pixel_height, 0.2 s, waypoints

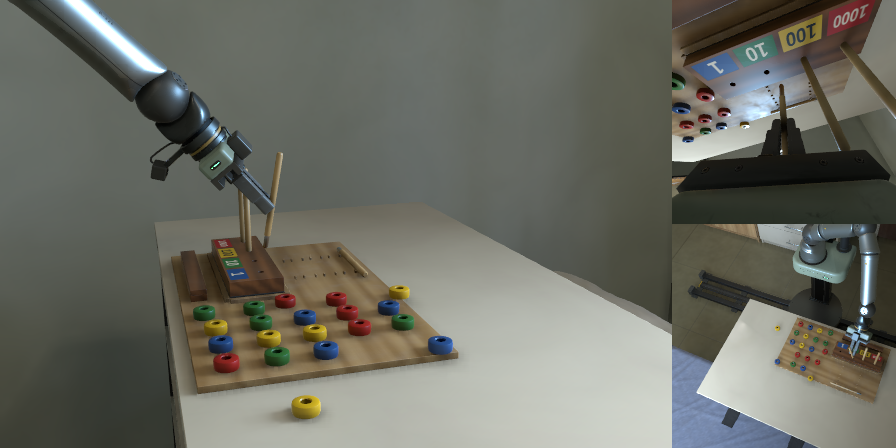R -115 241 1116, 62 76 17, -9 -15 98, 9. Base. Camera 371, 0 24 97, 100 2 0

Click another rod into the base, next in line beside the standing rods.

R250204129490486482491 B500500500
